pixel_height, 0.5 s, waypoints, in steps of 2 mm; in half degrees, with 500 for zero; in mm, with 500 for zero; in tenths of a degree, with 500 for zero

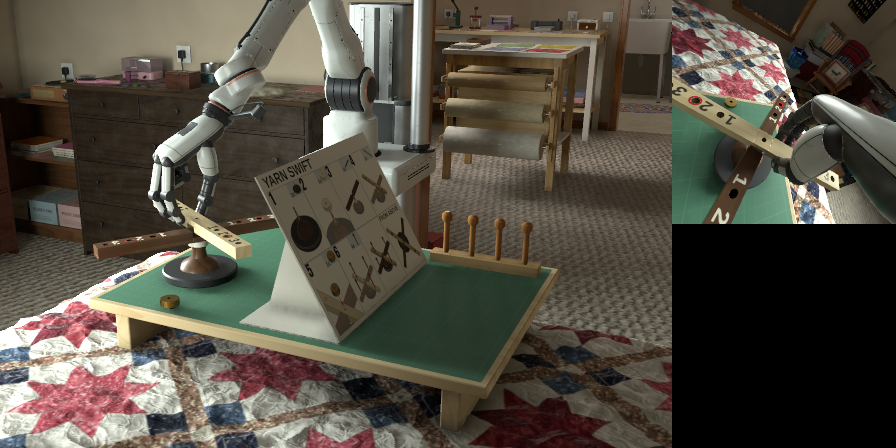R -297 455 1510, 0 100 -3, -85 -1 -52, 26, tips 21 42 176, 34 89 178, 9 90 178, -15 61 79, -31 60 73. Base. Camera 1348, 0 30 95, 100 0 0

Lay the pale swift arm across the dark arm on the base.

R188216441500500500485t504534488i497482494m499484494r500501499l501499500
